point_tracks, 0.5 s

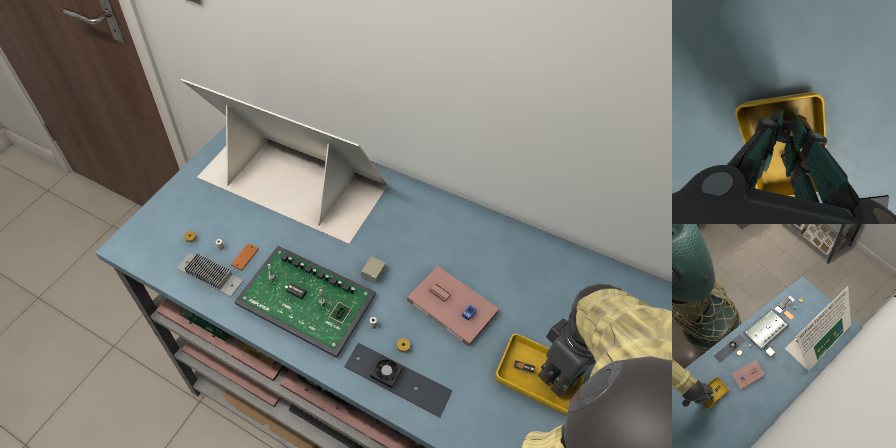R 396 272 996, 3 62 79, -82 46 -33, 15. Base. Camera 997, -3 -61 -79
0: (578.4, 346.1, 0.901)
1: (563.9, 370.5, 1.002)
2: (550.4, 381.4, 0.990)
base: (0.000, 0.000, 0.000)

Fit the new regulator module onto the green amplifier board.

0: (578.4, 346.0, 0.901)
1: (566.0, 368.7, 1.003)
2: (548.1, 383.1, 0.988)
